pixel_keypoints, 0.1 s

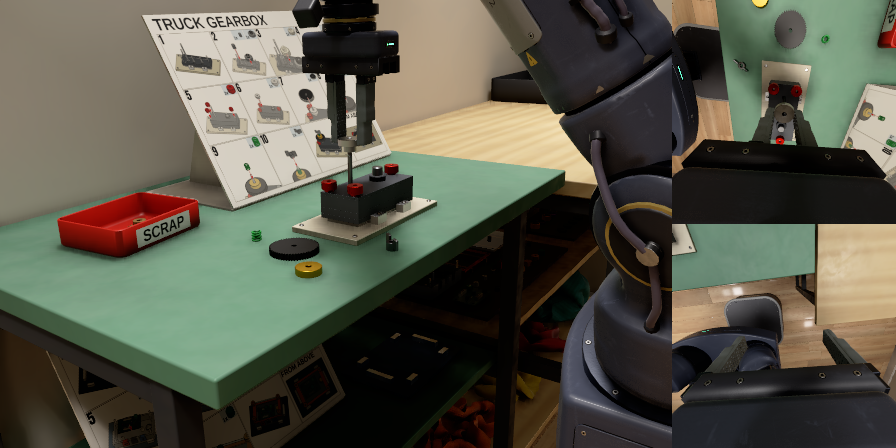R 384 -259 911, 3 95 31, 62 -26 74, 110. L 19 -111 812, 3 95 31, -80 -16 57, 28. Camera 263, -3 -95 -31

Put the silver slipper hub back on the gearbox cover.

R784109500760223500789216500 L512220502502368499526372506
